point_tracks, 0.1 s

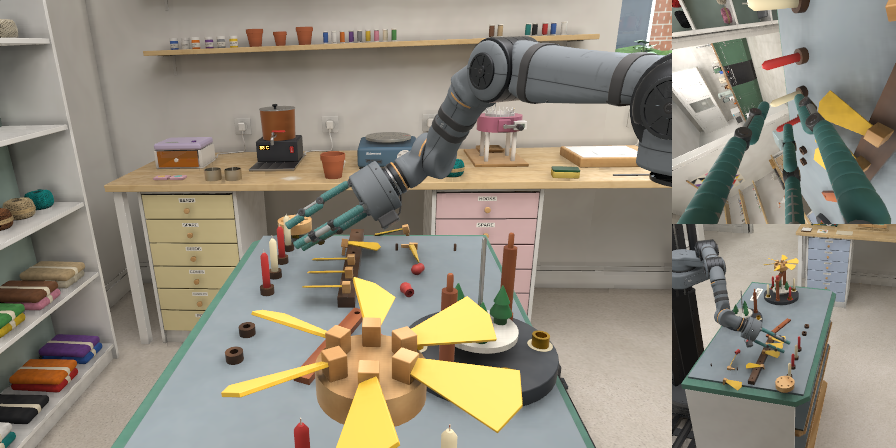R -69 24 973, -85 52 8, 39 52 76, 47. Base. Camera 1256, -4 -94 -33
0: (352.7, 203.3, 0.963)
1: (291.7, 226.6, 0.948)
2: (307.0, 244.0, 0.998)
base: (0.000, 0.000, 0.000)

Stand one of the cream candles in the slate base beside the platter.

0: (345.1, 207.2, 0.965)
1: (284.0, 230.2, 0.954)
2: (300.2, 247.2, 1.004)
